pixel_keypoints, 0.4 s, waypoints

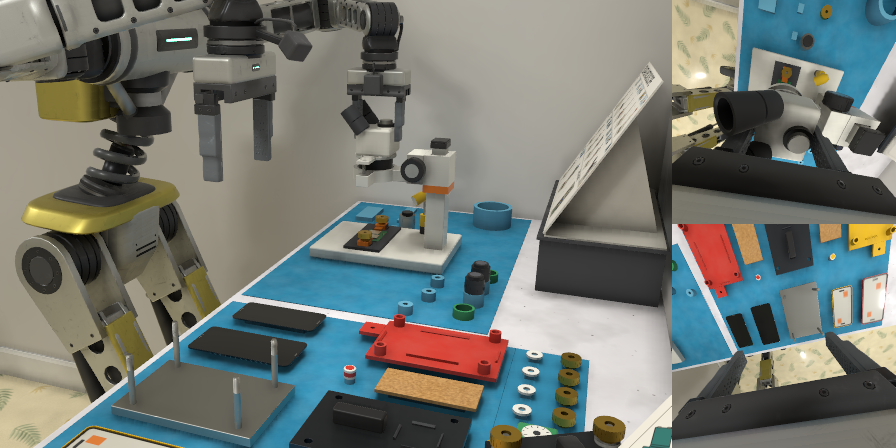R -113 -75 830, -1 96 30, -36 27 -89, 110. L 80 -172 1354, 0 96 29, 94 10 -33, 68. Base. Camera 1211, 1 -96 -30

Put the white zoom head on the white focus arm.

R400246500 L541273501560371502521367500 B500500500
